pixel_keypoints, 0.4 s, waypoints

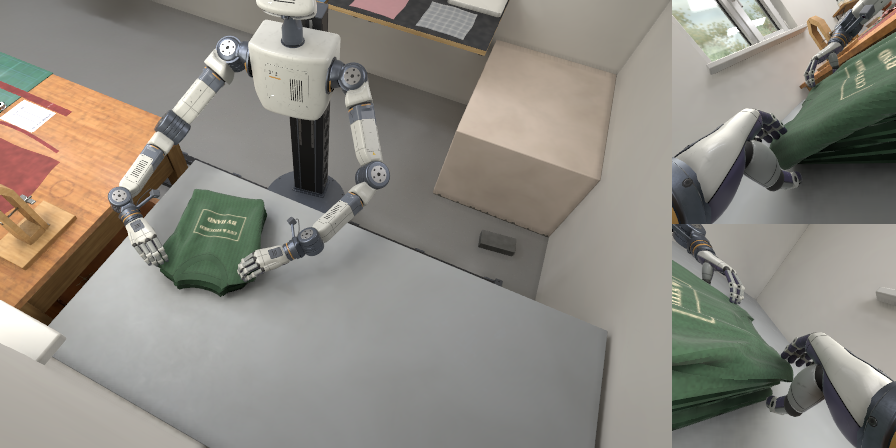R -573 102 1365, 32 83 46, 53 24 -82, 64, tips 15 7 124, 21 86 125, 4 86 125, -12 87 122, -27 89 109. L -277 152 1364, -60 60 52, 71 10 70, 63, tips 15 -8 125, 21 -86 125, 4 -86 125, -12 -87 122, -28 -89 109. Base. Camera 1299, 4 -54 -84

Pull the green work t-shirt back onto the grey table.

R308502502325540505329554499t500500500i500500500m500500500r500500500l500500500 L433537503424569500404568505t500500500i500500500m500500500r500500500l500500500 B500500500
